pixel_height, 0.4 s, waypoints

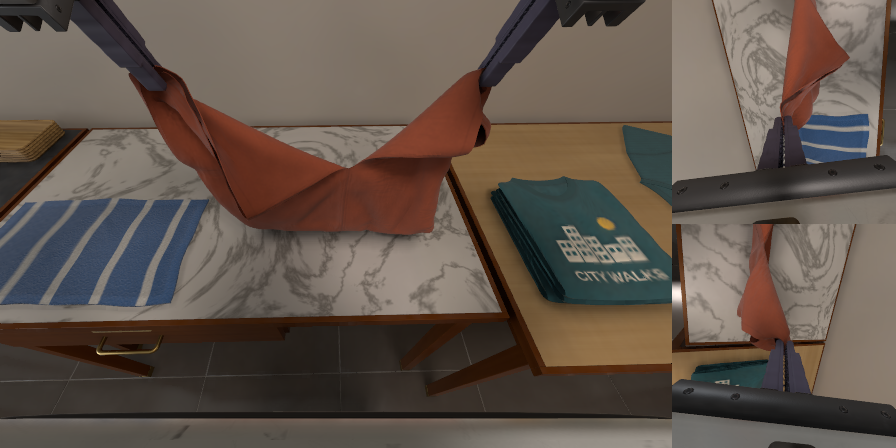R 203 142 365, -1 89 45, -2 -45 89, 4. L -236 143 354, -1 89 45, 2 45 -89, 4. Base. Head 0 52. Camera 684, 0 79 62, 100 0 0

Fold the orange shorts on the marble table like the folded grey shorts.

R486115501491500500498 L155119501491500500496 B500500500 E500499
